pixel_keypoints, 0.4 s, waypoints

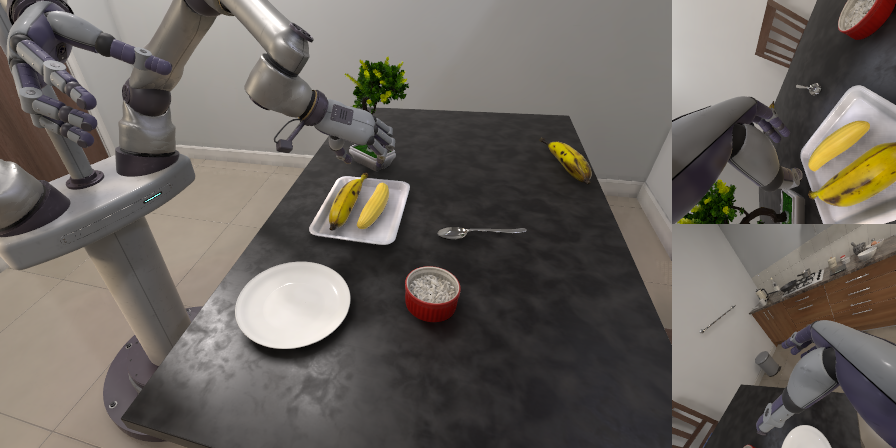R -225 -148 413, 89 44 7, -25 62 -74, 106, tips 16 -12 136, 28 115 137, 6 116 138, -18 116 134. L 58 -138 817, 27 37 89, -95 -5 31, 54, tips 17 -16 137, 26 -87 138, 6 -87 138, -15 -87 134. Camera 523, -6 -80 -59

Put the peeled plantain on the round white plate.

R182211500324263500246327500 L529423512524436518554444525t500500500i500499500m500500500r500500500
